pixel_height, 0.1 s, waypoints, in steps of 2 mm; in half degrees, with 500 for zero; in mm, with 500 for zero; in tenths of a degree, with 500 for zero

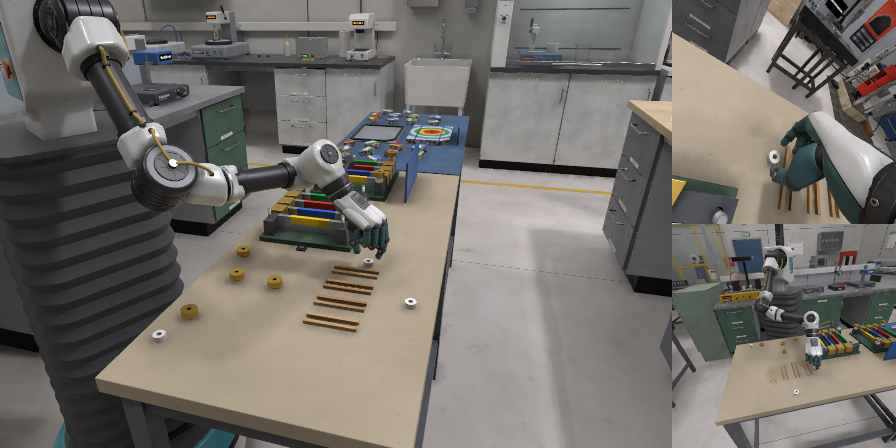R 63 494 902, 0 100 0, 88 0 -47, 21, tips 15 21 124, 15 72 126, 6 44 74, -10 40 66, -21 39 59. Base. Camera 1381, -1 43 90, 100 1 0

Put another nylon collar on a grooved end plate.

R367258433t500500500i500500500m500500499r500500500l500501499 B500500500
